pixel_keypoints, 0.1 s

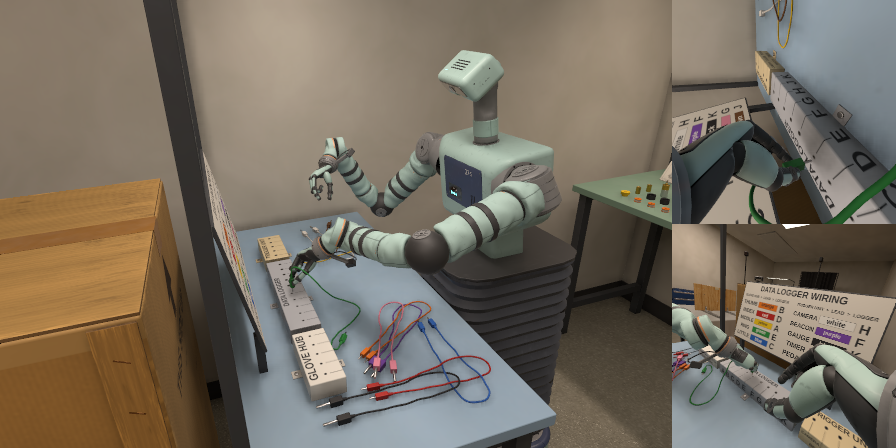R -38 -85 1391, 23 94 -25, -84 6 -54, 14, tips 13 21 104, 13 58 105, 5 37 63. L -118 155 1229, -53 85 -7, 53 27 -80, 2, tips 13 -29 105, 13 -49 105, 6 -38 52. Base. Camera 1535, -5 -91 -40

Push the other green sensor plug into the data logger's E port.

R479406500493458502481458498t500500500i500500500m500501500 L481527503458583503456581498t500490497i501510496 B500500500
